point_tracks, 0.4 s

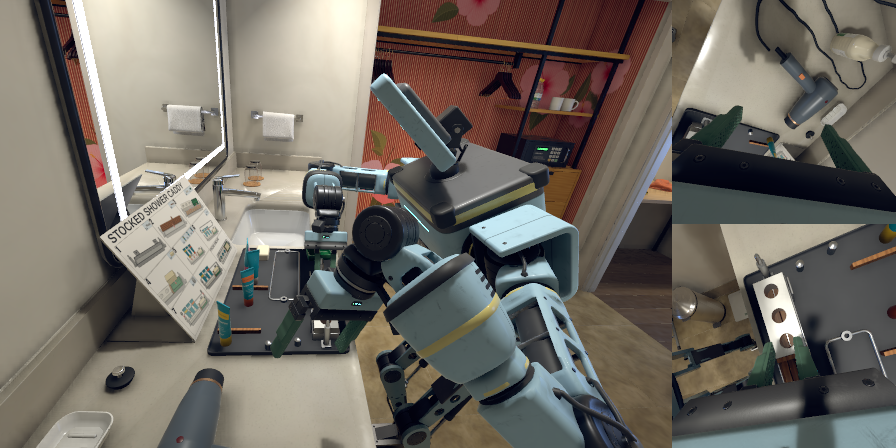R -30 140 823, -3 100 -1, -100 -3 -1, 27. L -34 182 466, -48 82 31, -75 -20 -63, 110. Base. Camera 567, 8 -91 -41
0: (325.4, 230.5, 0.825)
1: (332.6, 275.9, 0.823)
2: (315.1, 275.4, 0.823)
10: (351.8, 283.0, 0.429)
11: (274.5, 345.8, 0.425)
12: (343.7, 341.7, 0.507)
base: (0.000, 0.000, 0.000)

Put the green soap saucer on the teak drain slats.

0: (324.5, 214.4, 0.873)
1: (330.0, 257.0, 0.880)
2: (315.7, 254.7, 0.899)
10: (351.9, 282.5, 0.430)
11: (274.8, 345.3, 0.426)
12: (343.8, 341.3, 0.508)
